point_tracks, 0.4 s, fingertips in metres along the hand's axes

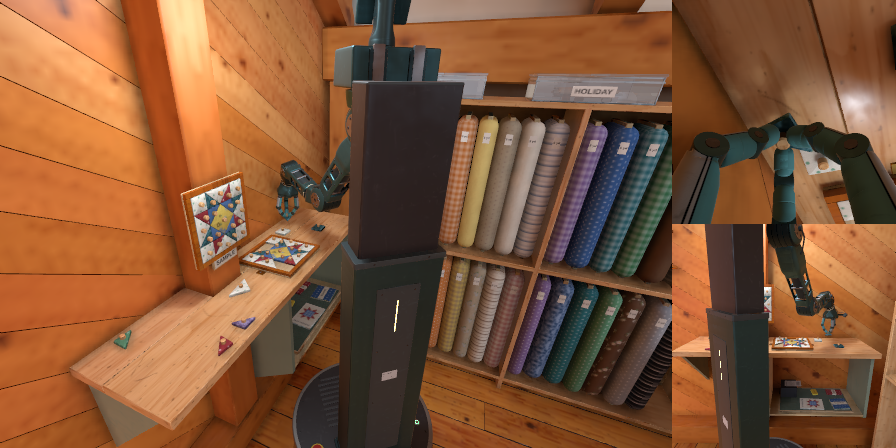R -224 -48 1459, -9 89 45, 25 45 -86, 9, tips 0 -13 152, 10 6 151, -12 7 151. Base. Camera 635, 1 -91 -42
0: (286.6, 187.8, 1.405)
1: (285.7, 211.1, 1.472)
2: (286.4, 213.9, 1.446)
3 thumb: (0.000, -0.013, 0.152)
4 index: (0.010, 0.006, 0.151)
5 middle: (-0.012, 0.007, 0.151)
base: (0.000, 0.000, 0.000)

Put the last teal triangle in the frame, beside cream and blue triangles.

0: (279.2, 192.0, 1.314)
1: (280.1, 217.0, 1.379)
2: (280.2, 219.1, 1.361)
3 thumb: (0.000, -0.003, 0.147)
4 index: (0.001, 0.001, 0.146)
5 middle: (0.000, -0.002, 0.144)
